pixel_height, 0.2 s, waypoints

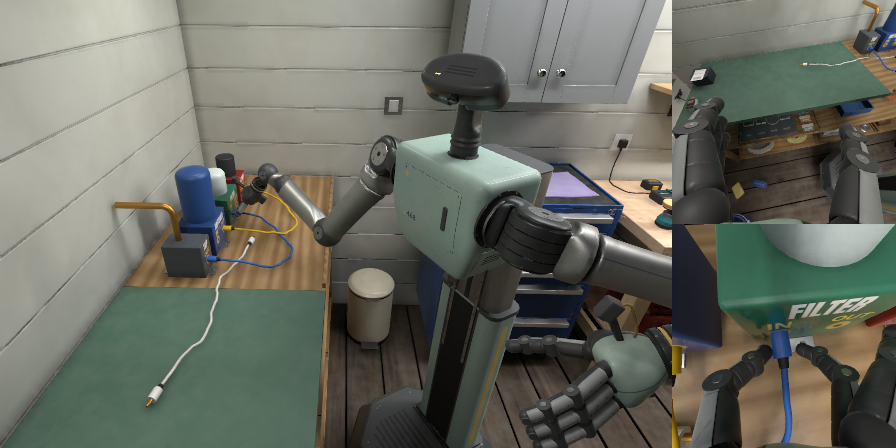R -389 783 1418, -60 78 16, 11 -11 99, 27, tips 0 -23 145, 23 103 129, 0 21 147, -23 102 129. L 253 441 343, -86 50 13, 23 14 96, 126, tips 0 76 145, 23 -74 147, 0 -74 147, -23 -74 147. Base. Camera 840, 0 51 86, 100 -1 0

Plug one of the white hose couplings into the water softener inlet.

R239209067500500500507t500494500i500499501m500505500r500499501 L526381399 B500500500
